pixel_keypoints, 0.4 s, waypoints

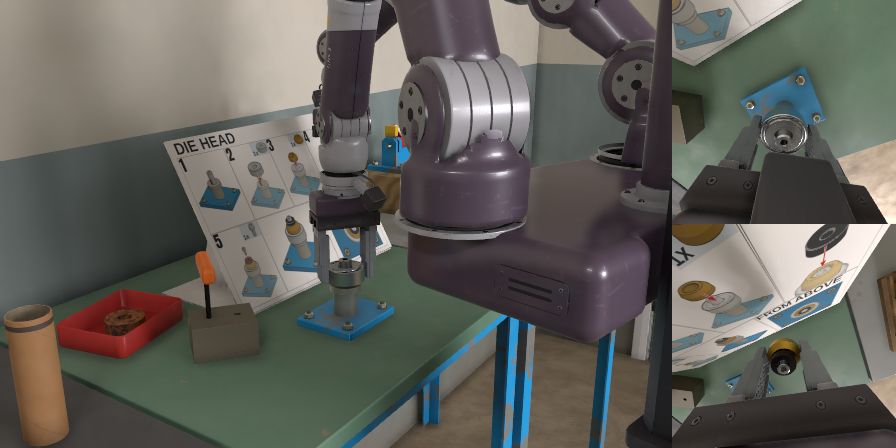R 12 -86 1277, 2 96 28, 79 -19 58, 41. L 14 70 1075, 2 96 29, 96 -10 27, 59. Base. Camera 456, -2 -96 -29

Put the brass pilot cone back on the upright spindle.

R504326499493430501518424498 L507459501529570499486577502 B500500500
